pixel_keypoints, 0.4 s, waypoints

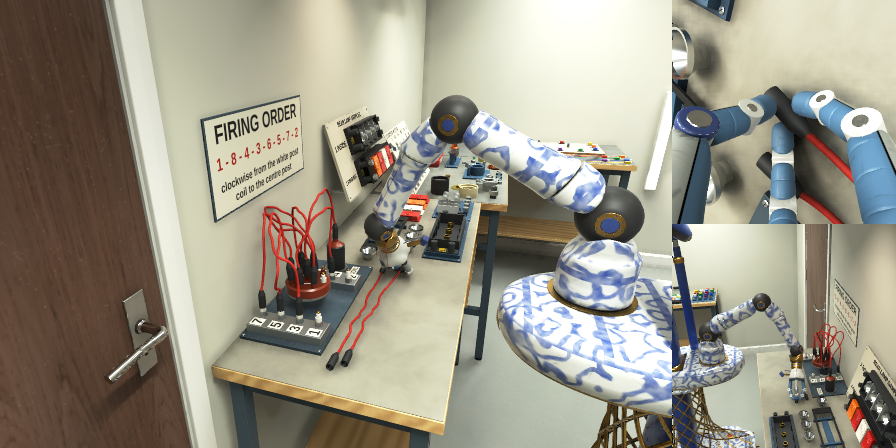R 194 123 1297, 35 47 81, -36 87 -34, 16, tips 0 -15 147, 15 7 149, -14 7 149. Base. Camera 623, -3 -93 -37

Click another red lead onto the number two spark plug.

R559500486567524487566534490t500499500i494500498m506499498 B500500500
